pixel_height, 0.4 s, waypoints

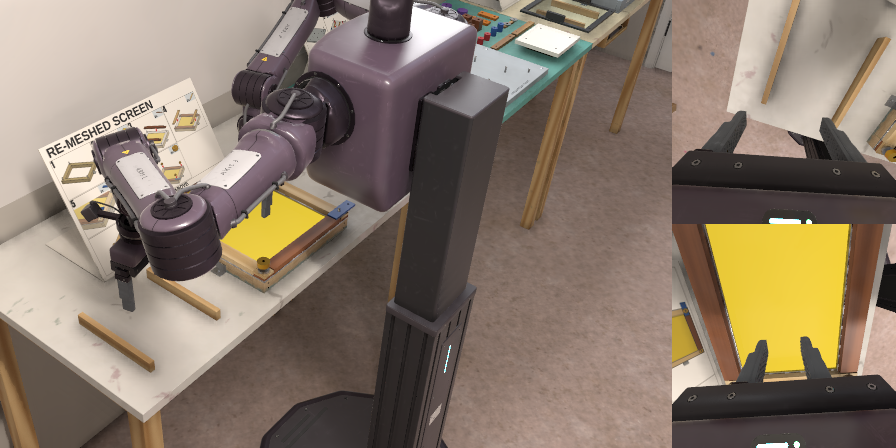R -104 1029 1392, 0 100 0, 81 0 -59, 39. L -277 965 1048, 0 100 0, 36 0 93, 90. Base. Camera 1131, 4 61 79, 100 -7 0

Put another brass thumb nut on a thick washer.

R253182100500439500500 L144285166
